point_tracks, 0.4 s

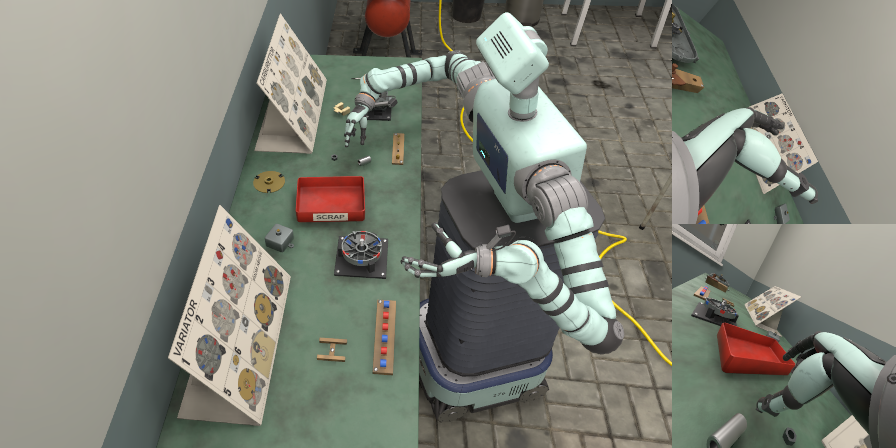R 58 -250 1876, -5 96 28, -65 18 -74, 42, tips 13 2 105, 13 77 106, 6 37 62. L 174 41 1253, -75 -56 35, 65 -70 28, 81, tips 13 10 103, 18 -89 104, 3 -89 105. Base. Camera 1290, -3 -69 -73
0: (356.3, 101.8, 1.842)
1: (360.1, 140.6, 1.899)
2: (347.5, 142.3, 1.853)
3: (0.013, 0.002, 0.105)
4: (0.013, 0.077, 0.106)
5: (0.006, 0.037, 0.062)
10: (468.7, 277.3, 1.210)
11: (434.9, 225.6, 1.267)
12: (404.9, 260.6, 1.238)
13: (0.013, 0.010, 0.103)
14: (0.018, -0.089, 0.104)
15: (0.003, -0.089, 0.105)
base: (0.000, 0.000, 0.000)

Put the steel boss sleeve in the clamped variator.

0: (362.3, 104.5, 1.843)
1: (361.5, 141.2, 1.914)
2: (353.9, 145.1, 1.861)
